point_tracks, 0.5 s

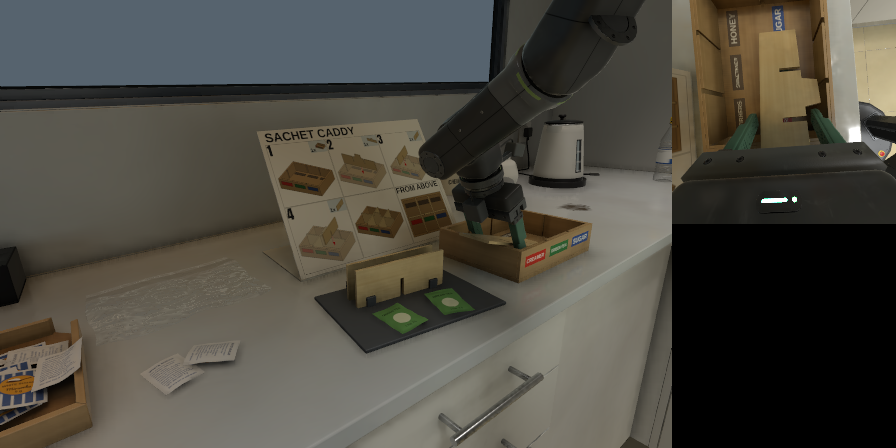R 300 32 711, 39 79 47, 55 21 -81, 76. Base. Camera 1203, -5 -96 -29
0: (483.2, 186.0, 0.655)
1: (475.0, 234.1, 0.750)
2: (521.5, 246.7, 0.672)
base: (0.000, 0.000, 0.000)

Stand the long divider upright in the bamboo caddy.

0: (483.1, 185.8, 0.655)
1: (480.6, 235.4, 0.740)
2: (514.4, 244.6, 0.683)
